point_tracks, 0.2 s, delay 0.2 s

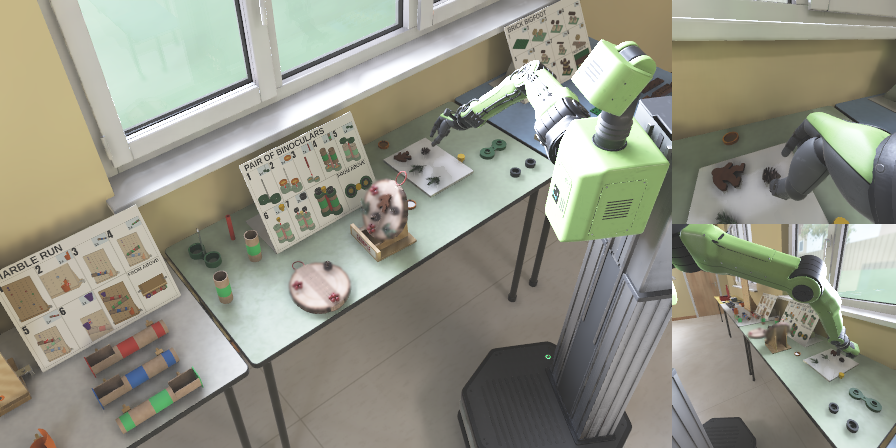R 340 -299 2266, -47 65 60, 1 -67 74, 23, tips 15 20 124, 15 73 126, 6 43 74, -10 40 66. Base. Camera 1480, -6 -71 -70
0: (452.4, 111.4, 2.195)
1: (433.2, 140.9, 2.251)
2: (432.0, 133.8, 2.282)
3: (0.015, 0.020, 0.124)
4: (0.015, 0.073, 0.126)
5: (0.006, 0.043, 0.074)
6: (-0.010, 0.040, 0.066)
base: (0.000, 0.000, 0.000)

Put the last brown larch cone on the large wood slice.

0: (446.9, 118.8, 2.219)
1: (427.2, 147.0, 2.278)
2: (425.2, 139.1, 2.307)
5: (0.006, 0.044, 0.075)
